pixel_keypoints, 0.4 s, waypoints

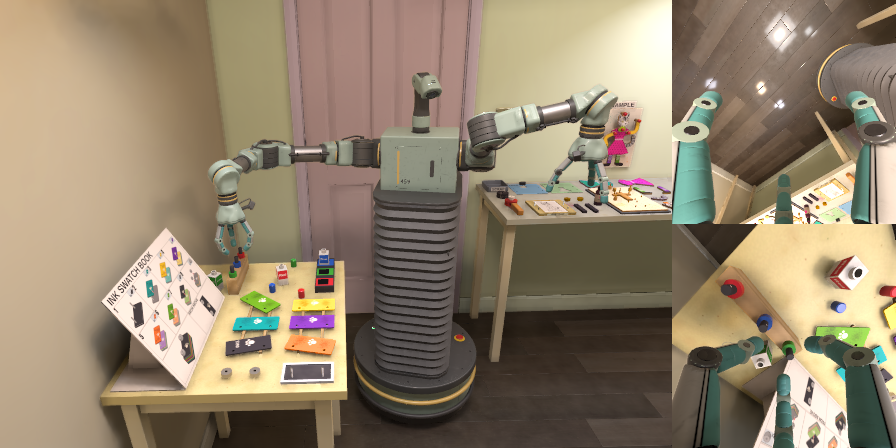R -325 73 1472, 7 93 35, 36 31 -88, 54, tips 0 -35 146, 30 17 146, -31 17 147. L 690 -98 1282, 4 92 40, -97 -7 25, 142, tips 0 82 147, 71 -41 147, -71 -41 147. Base. Camera 777, -4 -92 -39

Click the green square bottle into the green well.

R374503502384550497370561496t500500499i500500500m500500500 L750384500711445500774449500 B500500500
